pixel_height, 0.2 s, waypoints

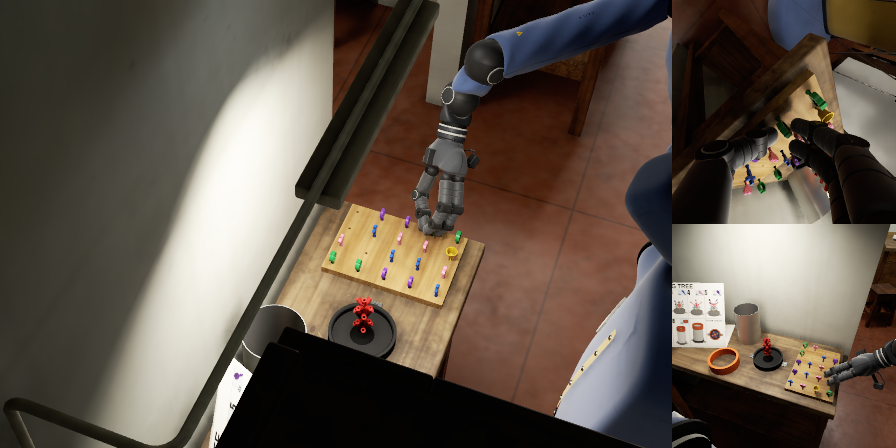R 218 1622 1324, -21 74 -64, 48 -50 -73, 14, tips 0 -19 176, 15 18 178, -15 17 178. Camera 1655, 1 78 63, 100 -2 0

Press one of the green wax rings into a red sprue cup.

R429223032500500500501t500500501i500500500m500500500
